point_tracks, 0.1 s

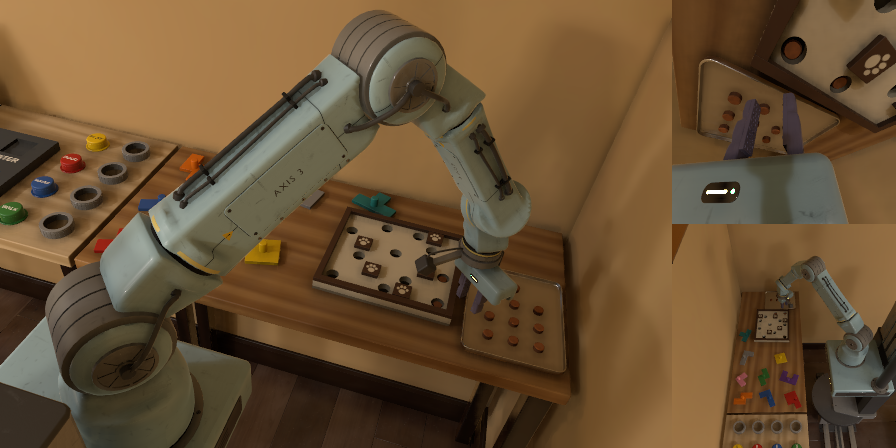R 221 117 937, -8 75 66, -47 -61 64, 28. Base. Camera 726, 7 -76 -65
0: (481.8, 240.4, 0.858)
1: (472.9, 301.3, 0.921)
2: (455.6, 282.1, 0.952)
base: (0.000, 0.000, 0.000)

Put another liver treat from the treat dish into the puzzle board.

0: (503.6, 246.0, 0.861)
1: (493.2, 306.3, 0.925)
2: (475.4, 286.9, 0.955)
